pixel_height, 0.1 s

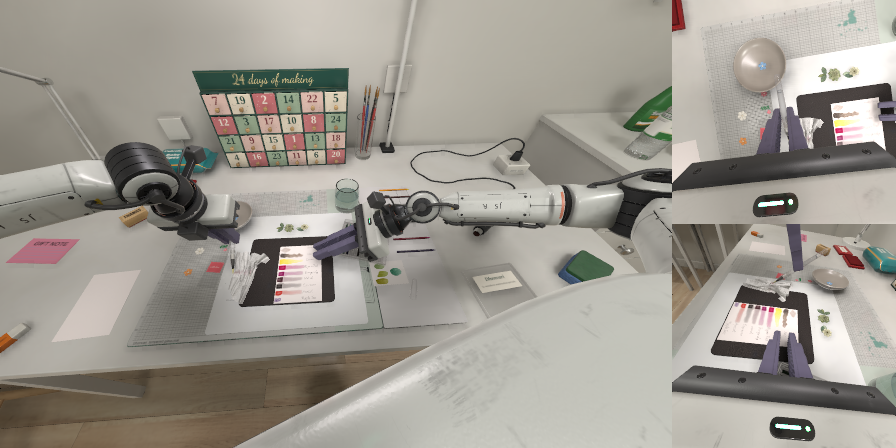R -40 457 313, -83 56 -2, -2 0 100, 14. L -246 414 321, -2 94 34, 100 0 6, 12. Base. Head -22 49. Camera 483, 0 75 66, 100 0 0

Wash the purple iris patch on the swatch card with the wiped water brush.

R319251024500500499500 L238237069500500500497 B500500500
